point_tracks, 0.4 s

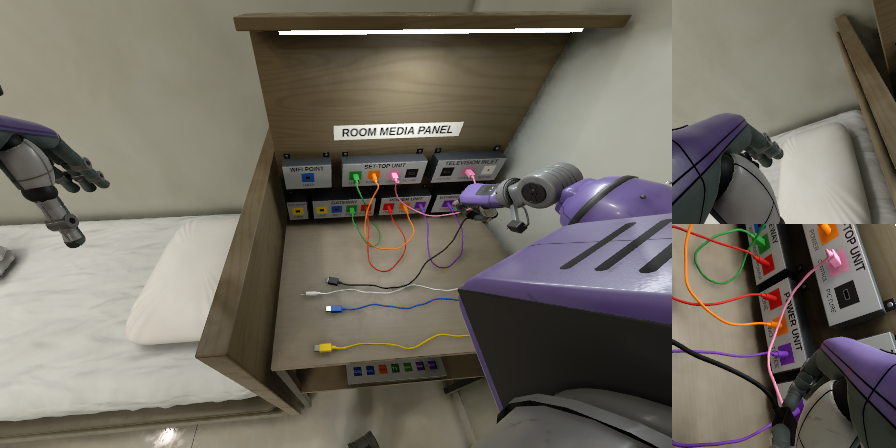R 378 -22 627, 36 45 82, -68 -48 56, 7, tips 19 31 107, 18 61 108, 6 45 63, -10 43 55. L -320 -23 286, 0 70 72, 45 64 -62, 96, tips 15 12 123, 21 -106 124, 4 -106 125, -13 -107 122. Base. Head -27 46. Camera 1376, 0 -70 -72
0: (477.2, 190.8, 0.528)
1: (475.1, 217.3, 0.619)
2: (465.3, 212.9, 0.634)
3: (0.019, 0.031, 0.107)
4: (0.018, 0.061, 0.108)
5: (0.006, 0.045, 0.063)
6: (-0.010, 0.043, 0.055)
10: (-24.2, 103.4, 0.200)
11: (71.3, 235.4, 0.250)
12: (94.1, 181.0, 0.322)
13: (0.015, 0.012, 0.123)
14: (0.021, -0.106, 0.124)
15: (0.004, -0.106, 0.125)
16: (-0.013, -0.107, 0.122)
base: (0.000, 0.000, 0.000)
head: (-0.467, 0.799)

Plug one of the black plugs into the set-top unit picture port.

0: (469.7, 187.0, 0.516)
1: (458.9, 207.8, 0.624)
2: (451.4, 205.3, 0.631)
3: (0.021, 0.053, 0.093)
4: (0.023, 0.039, 0.093)
10: (-24.7, 103.0, 0.200)
11: (70.9, 235.2, 0.250)
12: (93.8, 180.8, 0.322)
